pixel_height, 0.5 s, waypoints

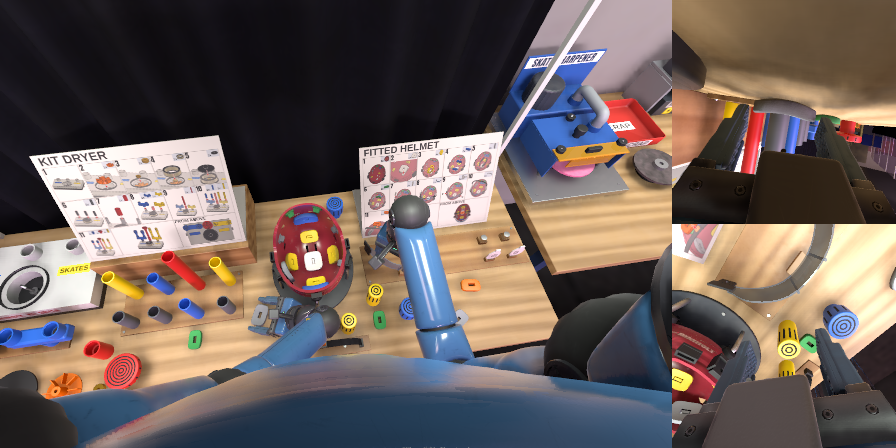R 145 781 329, 1 100 0, 85 -1 -53, 65. L -215 937 224, -84 50 20, -23 0 -97, 72. Base. Head -8 61. Camera 965, 0 88 48, 100 0 0

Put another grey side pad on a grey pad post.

R392257182500500500452 L259313027500500500447 B500500500 E500500
